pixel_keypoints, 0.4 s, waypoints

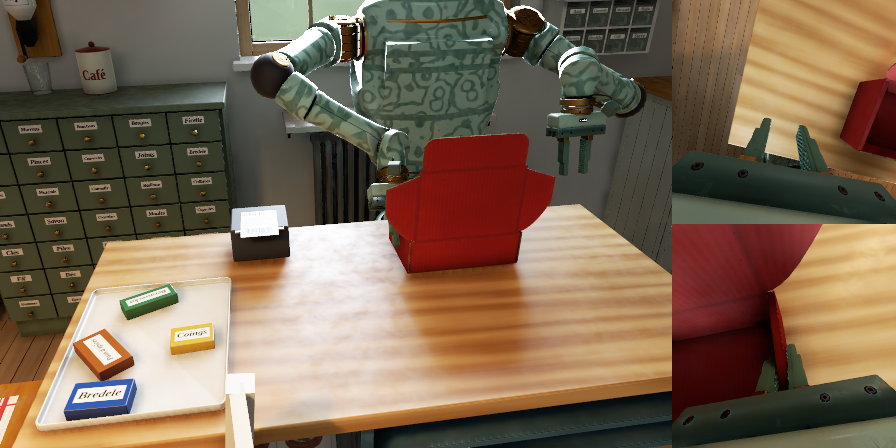R 136 34 1146, 10 97 -23, -98 6 -17, 10. L 518 -121 1197, 6 96 27, -98 11 -17, 36. Base. Camera 593, -2 -89 -45

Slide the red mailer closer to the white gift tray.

R520451481529533480518534481 L738333500 B500500500
